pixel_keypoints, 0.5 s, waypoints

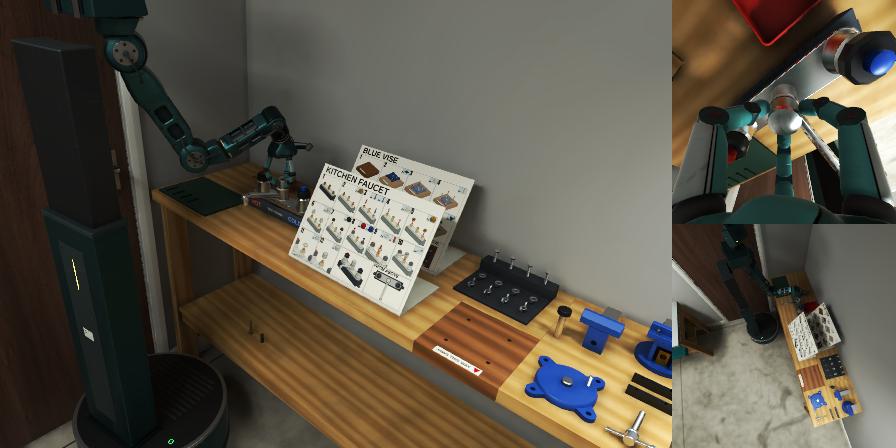R -184 -149 1730, -5 89 45, -34 41 -85, 39, tips 0 -28 151, 25 14 152, -23 13 152. Base. Camera 791, 5 -89 -45

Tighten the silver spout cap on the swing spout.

R446384499444430497448437503t500505499i492495498m509495497 B500500500
